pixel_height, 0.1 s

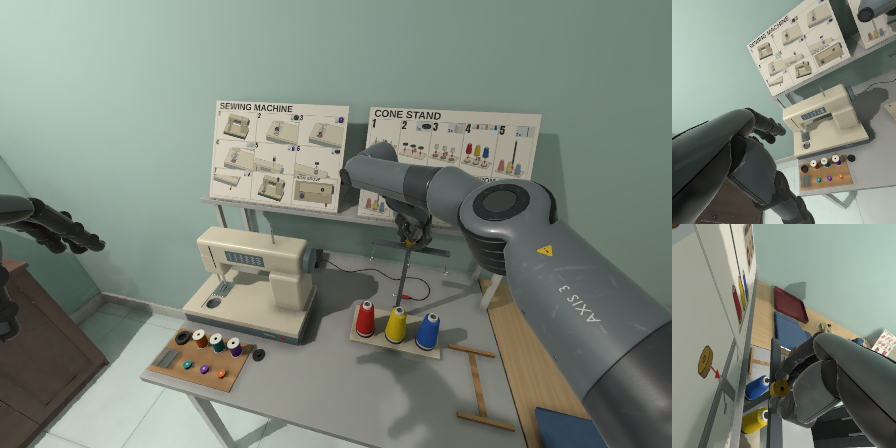R 192 409 533, 1 100 0, 77 -1 -63, 20, tips 17 29 123, 25 66 124, 6 65 124, -14 42 57. L -315 210 204, 4 100 6, 13 5 -99, 96, tips 17 13 122, 29 -106 123, 6 -107 125, -18 -107 121. Base. Head -3 34. Camera 729, 0 56 83, 100 0 0

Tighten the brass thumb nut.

R409238321500500500501t500499500i500501500m500501500r500499501 L049278518 B500500500
